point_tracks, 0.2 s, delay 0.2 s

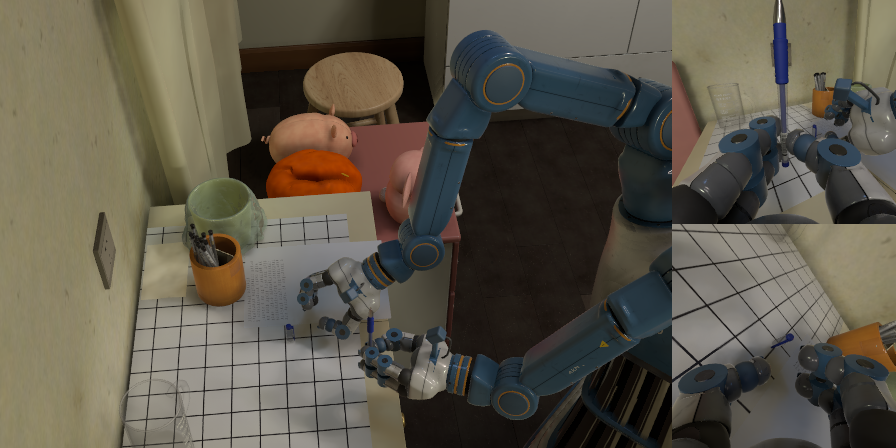R -31 150 1536, -78 55 30, -56 -83 5, 22, tips 0 -23 108, 15 21 109, -15 22 110. L 63 203 1393, -95 -19 24, 30 -68 67, 1, tips 0 13 115, 15 -10 120, -15 -11 121. Camera 1248, -3 -71 -70
0: (372.8, 273.5, 1.501)
1: (323.9, 321.1, 1.535)
2: (310.1, 300.8, 1.537)
3: (0.000, -0.023, 0.108)
4: (0.015, 0.021, 0.109)
5: (-0.015, 0.022, 0.110)
10: (451.7, 372.0, 1.365)
11: (377.4, 348.9, 1.400)
12: (373.7, 359.3, 1.386)
13: (0.000, 0.013, 0.115)
14: (0.015, -0.010, 0.120)
15: (-0.015, -0.011, 0.121)

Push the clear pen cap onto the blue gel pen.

0: (368.1, 276.9, 1.502)
1: (319.5, 324.4, 1.537)
2: (305.7, 304.1, 1.539)
4: (0.015, 0.022, 0.110)
5: (-0.015, 0.021, 0.109)
10: (451.5, 372.1, 1.365)
11: (377.1, 349.2, 1.400)
12: (373.6, 359.2, 1.387)
13: (0.000, -0.001, 0.107)
14: (0.015, 0.009, 0.108)
15: (-0.015, 0.009, 0.108)
